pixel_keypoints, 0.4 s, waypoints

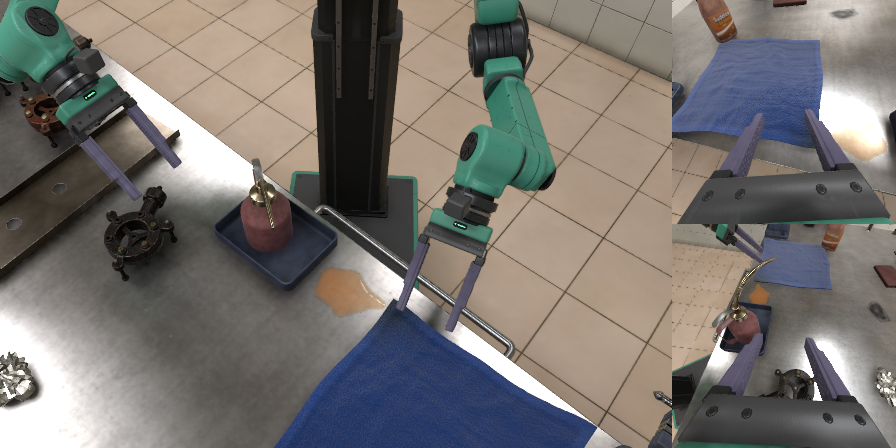R -252 -67 813, 59 76 27, -61 65 -46, 62. L 126 120 811, -34 93 12, -90 -36 26, 60. Camera 1665, -1 -58 -81

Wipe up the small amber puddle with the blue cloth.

R256320500339399501295453501 L603565519547664525600699525
